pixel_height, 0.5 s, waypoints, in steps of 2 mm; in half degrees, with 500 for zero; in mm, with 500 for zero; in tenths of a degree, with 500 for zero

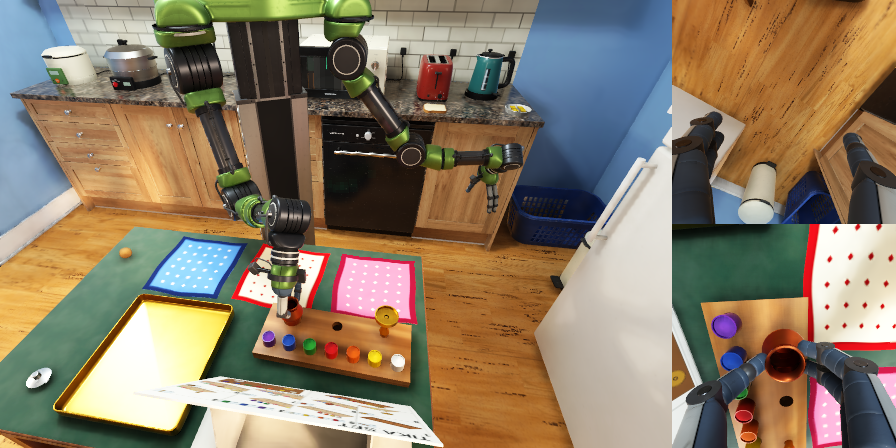R -114 650 491, -1 100 6, 15 -5 99, 31, tips 0 -24 145, 12 23 146, -12 24 146. L 581 762 1095, 0 100 0, -32 0 95, 126, tips 0 75 145, 12 -74 147, -12 -74 147. Base. Camera 1534, 0 63 78, 100 0 0

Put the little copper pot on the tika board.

R289305440500500500485t500513497i500490497m500487496 L479198386 B500500500
